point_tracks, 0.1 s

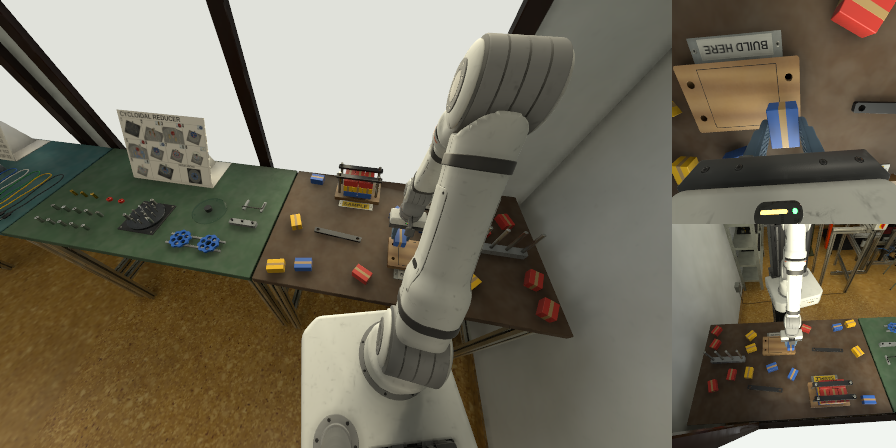R 231 44 801, 0 60 80, -99 -14 10, 39. Base. Camera 742, 0 -61 -79
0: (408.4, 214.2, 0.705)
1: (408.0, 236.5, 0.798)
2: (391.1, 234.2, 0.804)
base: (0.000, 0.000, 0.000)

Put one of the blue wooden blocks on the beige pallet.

0: (415.2, 218.1, 0.703)
1: (413.1, 240.1, 0.796)
2: (398.6, 238.0, 0.802)
